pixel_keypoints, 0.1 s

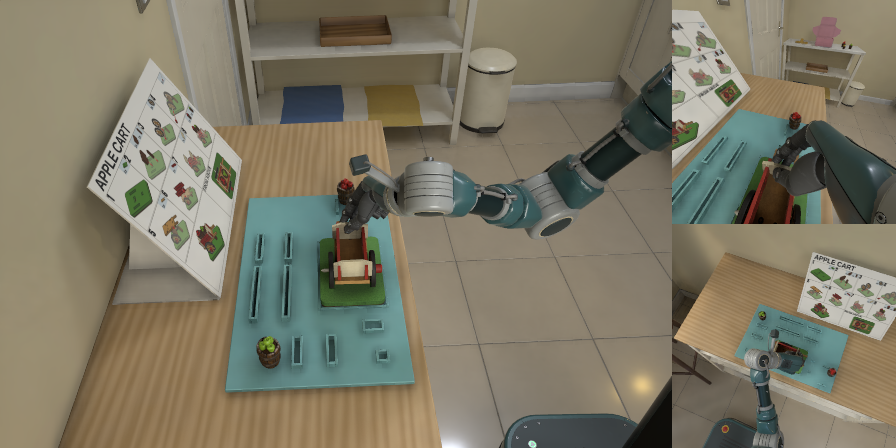R 25 -2 975, -50 63 59, 2 -67 74, 1, tips 16 36 124, 24 52 125, 6 52 125, -10 43 56, -22 42 51. Base. Camera 750, -2 -74 -67

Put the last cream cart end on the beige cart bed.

R550428500513501502513492498t500500500i500500500r500499500l500500500
